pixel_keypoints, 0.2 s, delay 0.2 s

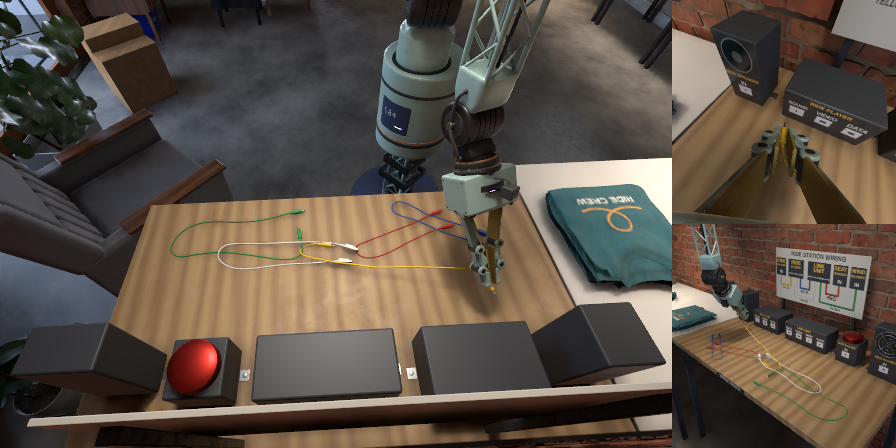R 341 113 719, 23 93 29, -94 29 -19, 10. Camera 770, -1 -58 -82

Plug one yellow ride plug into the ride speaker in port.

R699506485701581480692584485
